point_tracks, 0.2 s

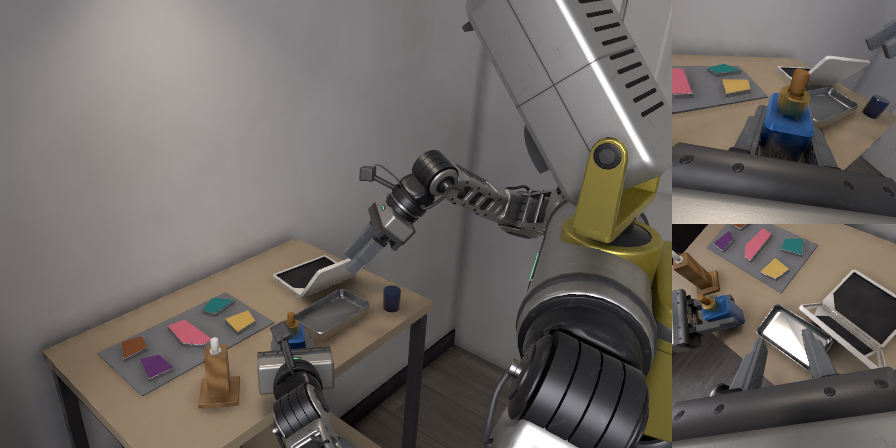R 30 61 1020, -65 70 28, -6 -42 91, 42. L -74 193 954, -14 -27 95, 99 -5 13, 40. Base. Camera 627, 0 -90 -43
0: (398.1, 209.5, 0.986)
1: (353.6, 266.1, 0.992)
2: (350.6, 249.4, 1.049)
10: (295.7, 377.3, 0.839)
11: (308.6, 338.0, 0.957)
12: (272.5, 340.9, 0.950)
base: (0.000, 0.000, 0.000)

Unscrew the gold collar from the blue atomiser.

0: (391.8, 210.8, 0.939)
1: (346.3, 267.7, 0.967)
2: (353.9, 251.0, 1.022)
10: (295.7, 377.2, 0.839)
11: (305.6, 338.2, 0.957)
12: (275.5, 340.6, 0.950)
